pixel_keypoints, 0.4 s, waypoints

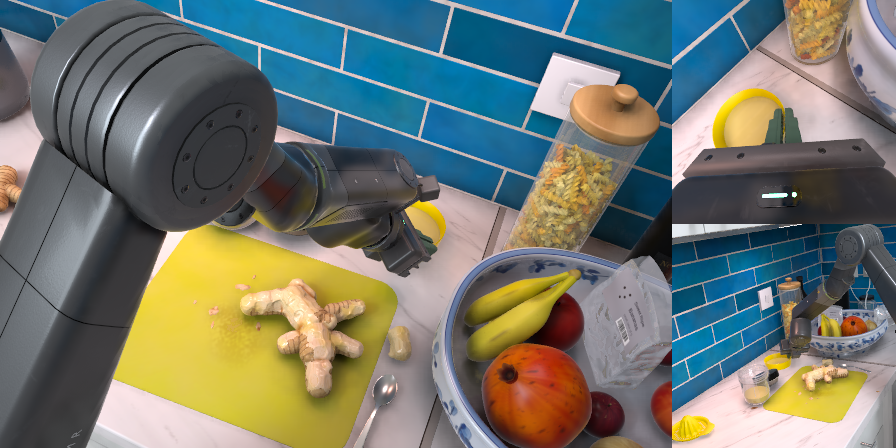R 133 33 858, 59 23 78, 37 78 -51, 3. Camera 674, 9 -67 -74

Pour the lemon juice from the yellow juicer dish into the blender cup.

R546482470587504472593519474
